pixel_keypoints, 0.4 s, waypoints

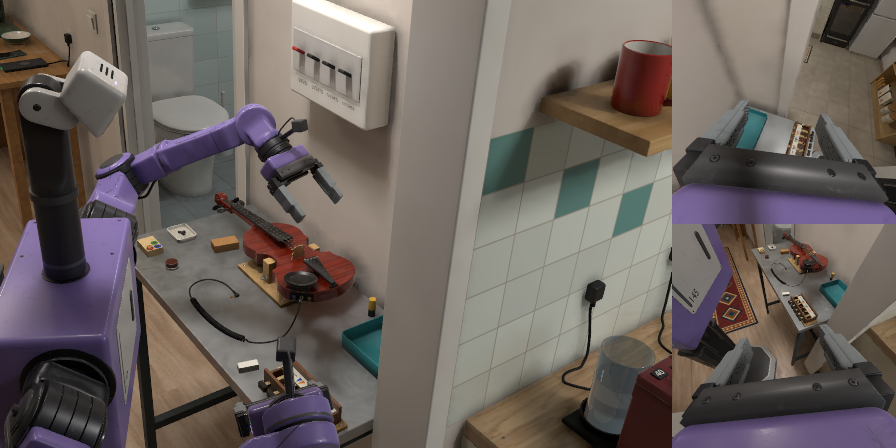R -81 249 1089, -20 6 98, 95 -25 21, 94. L -36 -37 1522, 60 77 -19, -68 37 -63, 94. Base. Camera 1123, 5 -87 -49

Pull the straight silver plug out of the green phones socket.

R453786501402781501480745501 L443400501459485501499454501 B508500484
